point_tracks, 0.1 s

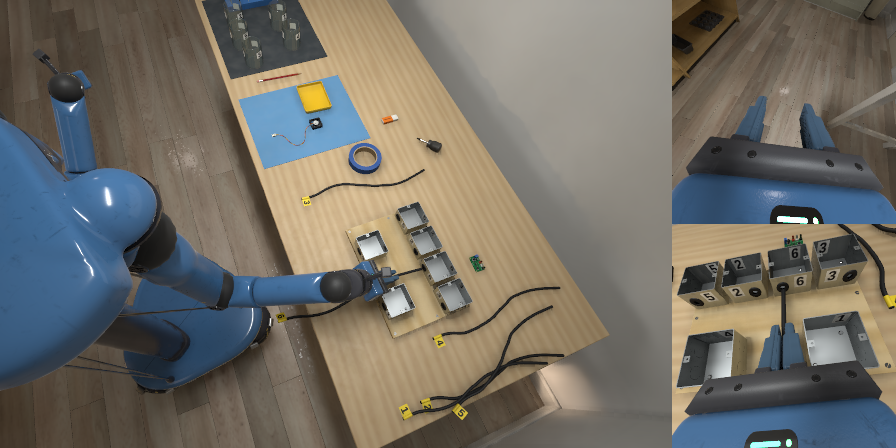R 157 149 1025, 70 -1 71, 39 84 -38, 7. L -814 -441 1120, -49 -40 78, 83 -49 27, 48. Base. Camera 1048, 6 -41 -91
0: (363.0, 280.6, 0.940)
1: (388.5, 271.4, 1.030)
2: (392.7, 279.9, 1.020)
10: (68.6, 84.1, 1.027)
11: (83.1, 76.0, 1.130)
12: (60.3, 84.4, 1.111)
base: (0.000, 0.000, 0.000)

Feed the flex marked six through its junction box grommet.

0: (364.4, 280.4, 0.941)
1: (390.1, 272.0, 1.030)
2: (393.3, 278.4, 1.022)
10: (68.7, 84.1, 1.027)
11: (83.1, 76.0, 1.130)
12: (60.4, 84.4, 1.111)
